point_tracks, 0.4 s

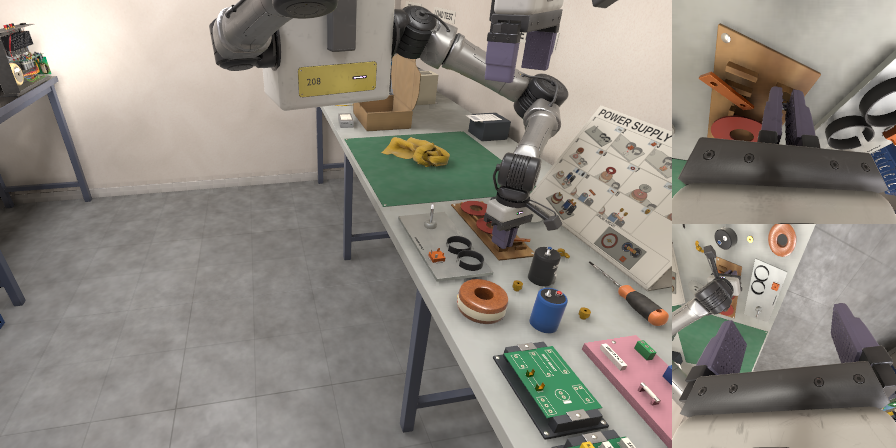R 262 -226 606, 4 86 51, -74 37 -57, 94. L 391 37 992, 0 86 52, -90 23 -37, 9. Base. Camera 1429, 0 -85 -52
0: (534.6, -32.7, 0.545)
1: (536.4, 59.1, 0.638)
2: (497.0, 71.7, 0.574)
10: (512.8, 193.0, 0.930)
11: (497.1, 240.1, 0.987)
12: (506.3, 237.2, 0.998)
base: (0.000, 0.000, 0.000)

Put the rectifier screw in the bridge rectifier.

10: (514.0, 186.7, 0.922)
11: (499.5, 234.2, 0.980)
12: (506.0, 232.1, 0.988)
